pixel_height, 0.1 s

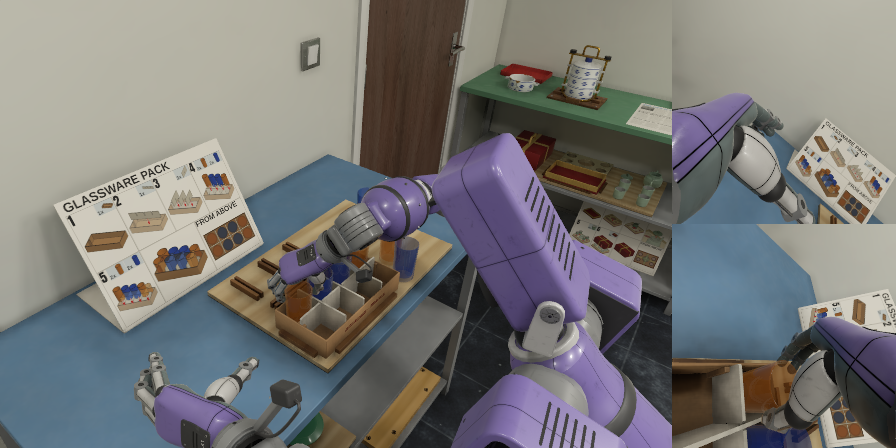R -57 703 781, -7 93 35, -98 0 -21, 55, tips 15 11 125, 24 80 126, 6 80 126, -10 43 56. L -149 498 416, -7 33 94, 100 5 6, 96, tips 15 12 123, 21 -106 124, 4 -106 125, -13 -107 122. Base. Camera 815, 2 56 83, 100 -3 0

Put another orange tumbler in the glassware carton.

R297291112500500500511t500495500i500507500m500508500r500499504 L202364317 B500500500
